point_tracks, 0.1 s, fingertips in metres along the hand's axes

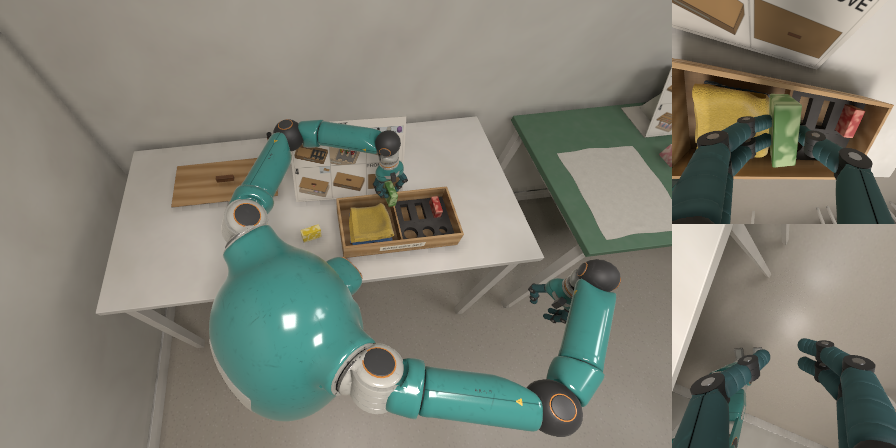R 570 228 928, 2 49 87, 66 64 -38, 30, tips 0 -24 145, 12 23 147, -12 23 147. L 188 -115 1154, 17 48 86, 95 -32 -2, 22, tips 0 19 145, 12 -20 146, -12 -20 146. Base. Camera 1101, -2 -50 -86
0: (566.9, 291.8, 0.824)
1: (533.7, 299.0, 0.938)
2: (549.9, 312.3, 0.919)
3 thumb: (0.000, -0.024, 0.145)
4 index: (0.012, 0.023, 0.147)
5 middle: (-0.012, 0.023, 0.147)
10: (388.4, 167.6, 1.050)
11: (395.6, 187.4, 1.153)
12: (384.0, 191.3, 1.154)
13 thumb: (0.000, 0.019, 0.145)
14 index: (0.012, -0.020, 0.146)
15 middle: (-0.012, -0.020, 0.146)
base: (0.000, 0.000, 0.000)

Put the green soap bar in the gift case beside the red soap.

0: (566.9, 291.9, 0.824)
1: (533.7, 299.0, 0.938)
2: (549.9, 312.4, 0.919)
4 index: (0.012, 0.023, 0.146)
10: (405.6, 168.2, 1.050)
11: (410.5, 188.3, 1.152)
12: (402.7, 190.4, 1.155)
13 thumb: (0.000, 0.005, 0.140)
14 index: (0.012, -0.006, 0.142)
15 middle: (-0.012, -0.008, 0.142)
